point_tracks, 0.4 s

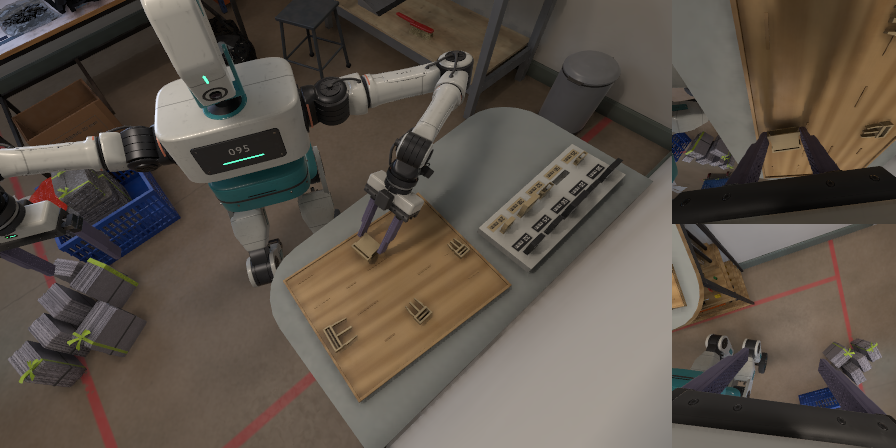R -520 74 718, 11 49 87, -97 25 -2, 128. L 92 40 882, -27 74 62, 68 60 -42, 57. Base. Camera 833, -11 -49 -87
0: (30.0, 231.9, 0.615)
1: (116.0, 250.1, 0.720)
2: (44.9, 268.5, 0.717)
10: (389.0, 201.7, 0.808)
11: (383.0, 248.5, 0.866)
12: (360.7, 229.5, 0.898)
base: (0.000, 0.000, 0.000)

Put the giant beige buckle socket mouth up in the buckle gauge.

10: (389.1, 200.4, 0.804)
11: (381.6, 246.4, 0.863)
12: (362.0, 229.7, 0.892)
